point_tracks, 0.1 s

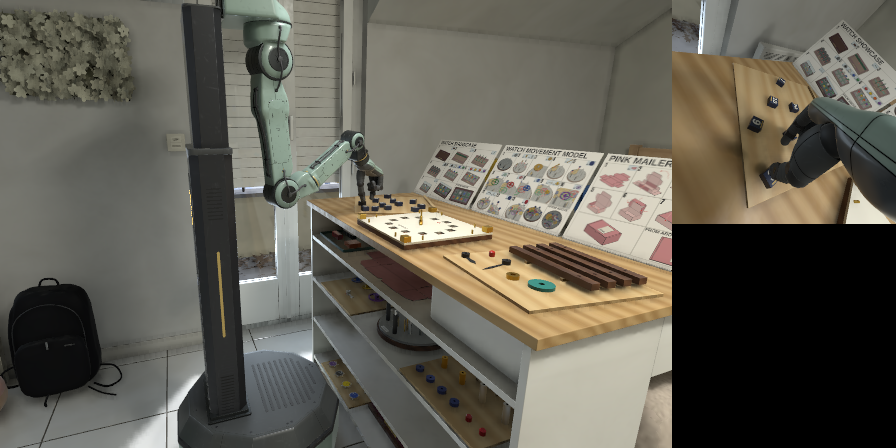R 129 -110 1655, 0 97 25, 67 -18 72, 21, tips 20 28 149, 20 84 150, 8 52 89, -13 49 80. Base. Camera 371, 0 -97 -25
0: (367.2, 166.3, 1.625)
1: (363.5, 196.6, 1.640)
2: (369.7, 195.2, 1.670)
3: (0.020, 0.028, 0.149)
4: (0.020, 0.084, 0.150)
5: (0.008, 0.052, 0.089)
6: (-0.013, 0.049, 0.080)
base: (0.000, 0.000, 0.000)

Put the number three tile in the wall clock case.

0: (366.8, 166.6, 1.617)
1: (364.3, 197.1, 1.629)
2: (367.8, 195.4, 1.665)
3: (0.019, 0.029, 0.148)
5: (0.008, 0.052, 0.090)
6: (-0.013, 0.048, 0.080)
